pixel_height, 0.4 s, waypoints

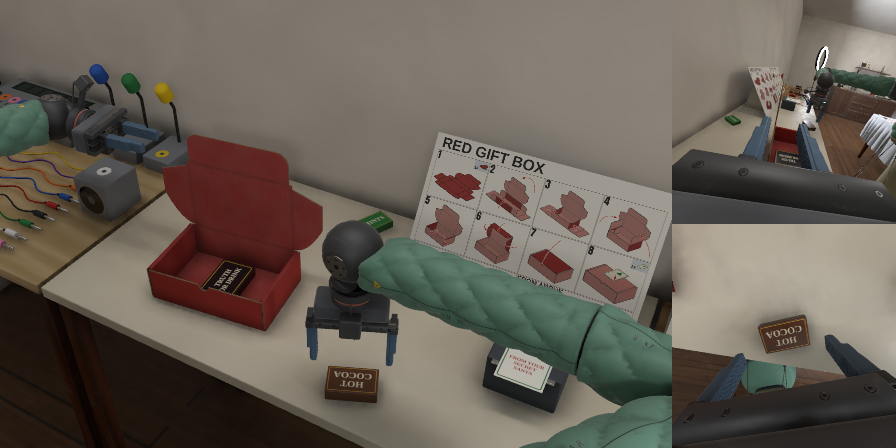R 20 864 800, 0 100 0, 99 0 -10, 109. L -359 699 1180, 93 3 -37, -37 0 -93, 36. Base. Camera 948, 0 60 80, 100 1 0

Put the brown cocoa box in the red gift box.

R350359069 L144139249500500500500 B500500500
